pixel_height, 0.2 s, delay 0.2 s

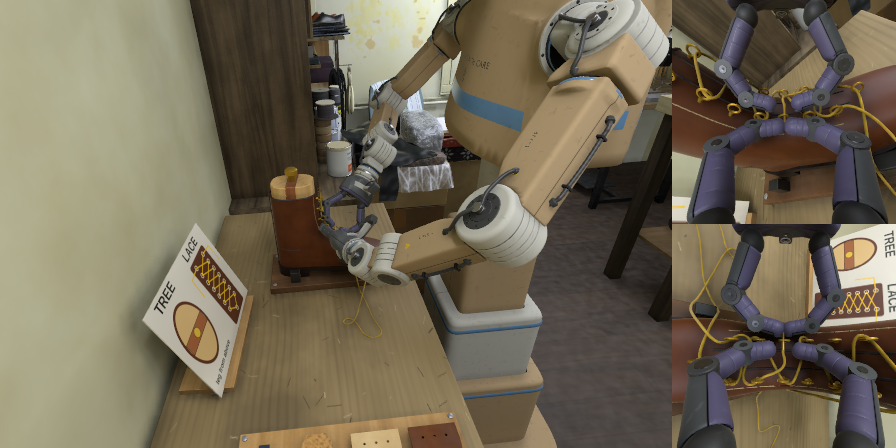R -28 505 813, -52 63 -58, -75 -66 -5, 15, tips 0 -16 130, 0 16 130. L -30 509 804, -32 27 91, 74 66 7, 0, tips 0 8 130, 0 -6 130. Base. Camera 642, -2 51 86, 100 5 0

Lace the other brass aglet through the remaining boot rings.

R341225156498498501501t500500500i500500500 L332242129490494508500t500496498i500507496 B500500500
